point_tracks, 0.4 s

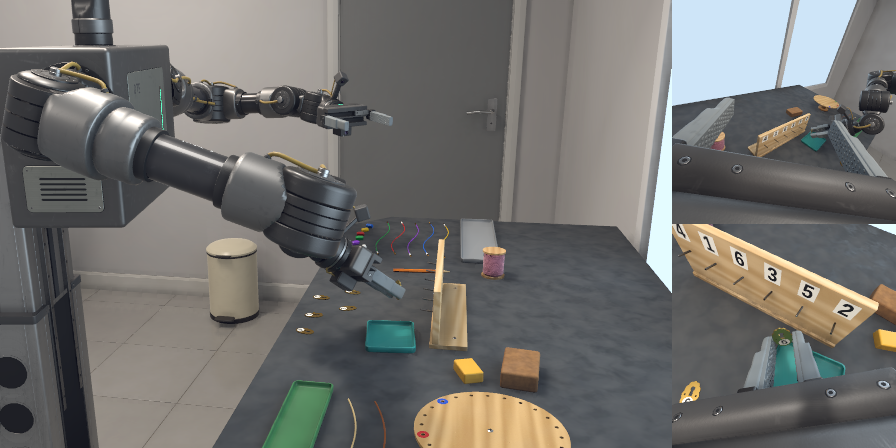R 102 119 1195, 78 53 35, 43 -4 -90, 21. L 67 -225 1488, 55 29 -78, -83 17 -53, 110. Camera 515, 0 -96 -27
0: (340.0, 255.5, 1.154)
1: (386.2, 289.3, 1.214)
2: (397.8, 290.3, 1.177)
10: (335.5, 113.1, 1.582)
11: (341.1, 124.6, 1.454)
12: (388.4, 119.4, 1.522)

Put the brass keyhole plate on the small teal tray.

0: (344.4, 247.9, 1.138)
1: (383.1, 289.3, 1.200)
2: (397.3, 286.4, 1.173)
10: (335.5, 113.0, 1.582)
11: (341.1, 124.5, 1.454)
12: (388.4, 119.3, 1.522)
